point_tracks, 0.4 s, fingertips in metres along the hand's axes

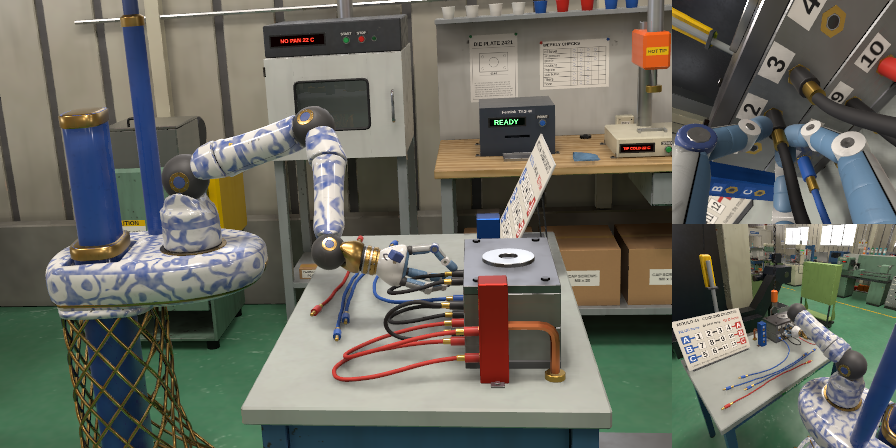R 231 107 1804, 98 20 -8, -17 94 28, 6, tips 0 -19 144, 5 5 143, -5 4 143. Base. Camera 1525, -6 -96 -26
0: (390.6, 263.7, 1.814)
1: (449.8, 269.5, 1.801)
2: (447.1, 281.4, 1.808)
3 thumb: (0.000, -0.019, 0.144)
4 index: (0.005, 0.005, 0.143)
5 middle: (-0.005, 0.004, 0.143)
base: (0.000, 0.000, 0.000)

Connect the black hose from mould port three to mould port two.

0: (392.7, 264.0, 1.812)
1: (451.6, 271.0, 1.800)
2: (449.6, 280.1, 1.806)
3 thumb: (0.000, -0.014, 0.142)
4 index: (-0.001, 0.001, 0.139)
5 middle: (0.002, 0.001, 0.139)
